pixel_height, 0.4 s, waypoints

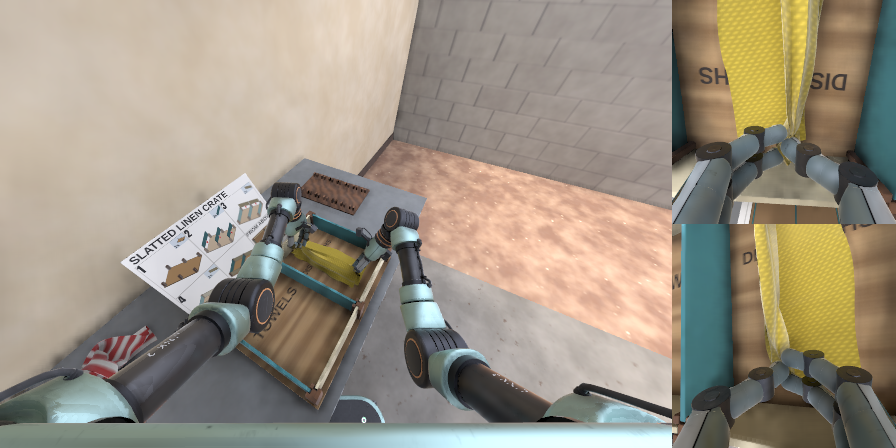R 71 656 390, -46 89 -9, 47 33 82, 0, tips 0 -4 142, 12 6 145, -12 4 144. L -129 653 490, 4 100 1, -50 3 -87, 0, tips 0 6 143, 12 -6 145, -12 -7 145. Base. Head 0 48. Camera 732, 0 74 67, 100 0 0

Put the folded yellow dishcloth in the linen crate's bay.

R358265056501496484500t500520488i500483490m500483491 L303241058508500499500t500478486i500517491m500518491 B500500499
